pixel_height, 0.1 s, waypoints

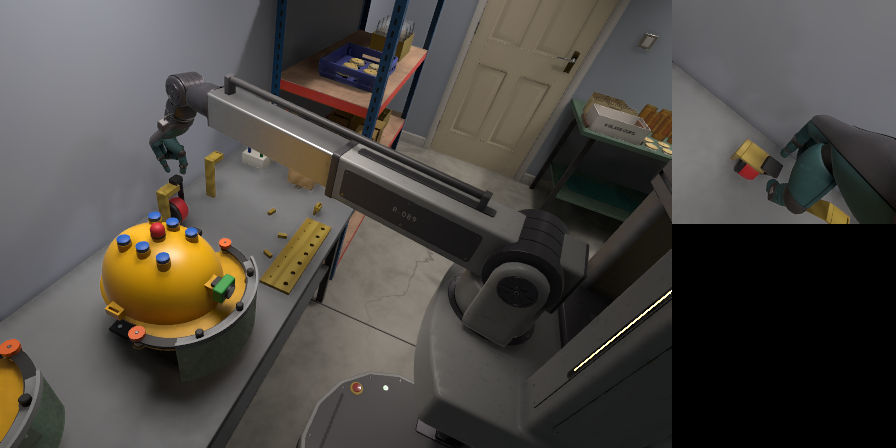R -321 599 830, 27 96 -11, -89 30 35, 18, tips 15 22 122, 15 73 123, 6 36 86, -8 31 78, -18 32 70. Base. Camera 782, 12 65 75, 98 -18 0

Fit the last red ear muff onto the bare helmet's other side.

R173168182500500500500t500500500i500500500m500500500r500500500l500499500 B500500500
